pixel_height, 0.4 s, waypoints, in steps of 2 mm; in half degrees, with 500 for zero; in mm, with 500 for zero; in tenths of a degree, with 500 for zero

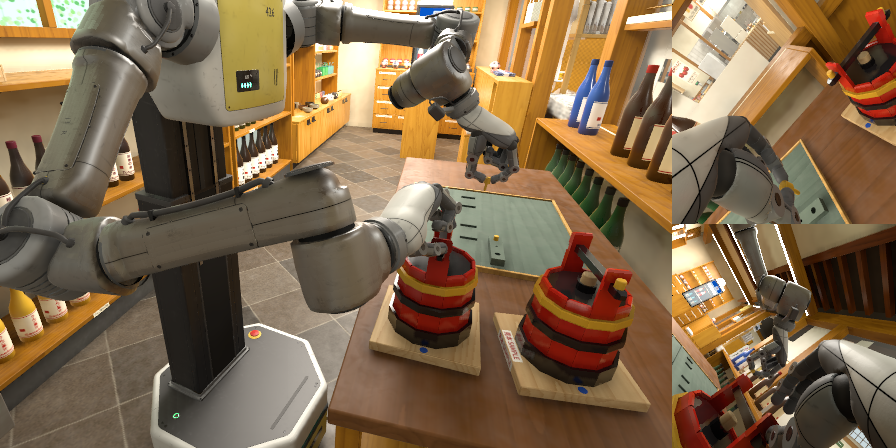R 161 249 503, 69 57 44, 22 -75 63, 21, tips 16 32 134, 26 69 136, 7 69 136, -11 43 71. L 305 242 734, 10 98 19, -95 4 30, 0, tips 18 -42 122, 19 -64 123, 7 -48 68, -12 -47 60. Base. Camera 1267, 2 43 90, 100 -4 0

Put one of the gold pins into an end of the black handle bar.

R440233509t500500500i500500500r500500500 L461181523500500500500t501490496i501509496m500500500r500500500 B500500500
